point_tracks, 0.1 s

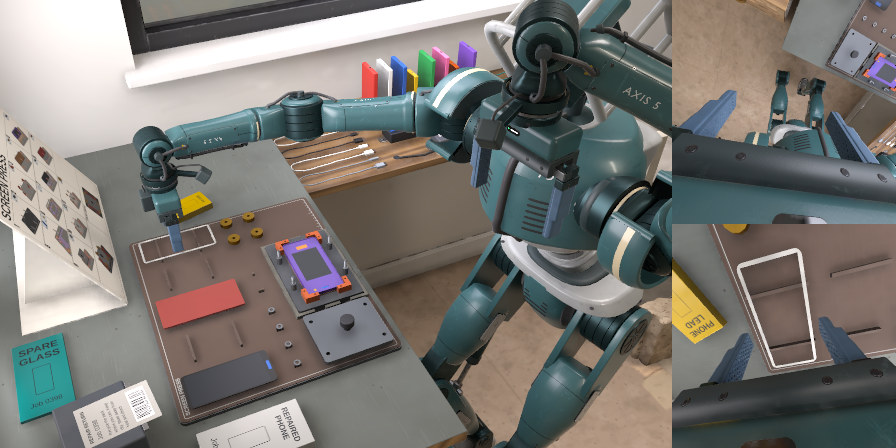R -335 17 1386, 2 77 64, 39 58 -71, 81. L 215 -29 816, 2 77 64, -56 -52 65, 110. Base. Camera 936, -2 -77 -64
0: (160.6, 184.1, 1.309)
1: (166.2, 217.0, 1.422)
2: (177.1, 246.2, 1.350)
10: (530.2, 112.3, 0.739)
11: (476.3, 173.8, 0.858)
12: (554.8, 227.7, 0.773)
base: (0.000, 0.000, 0.000)

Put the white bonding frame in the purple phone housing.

0: (160.8, 184.0, 1.308)
1: (166.0, 217.1, 1.421)
2: (176.9, 246.2, 1.349)
10: (530.2, 112.6, 0.739)
11: (476.3, 174.0, 0.857)
12: (554.8, 228.0, 0.773)
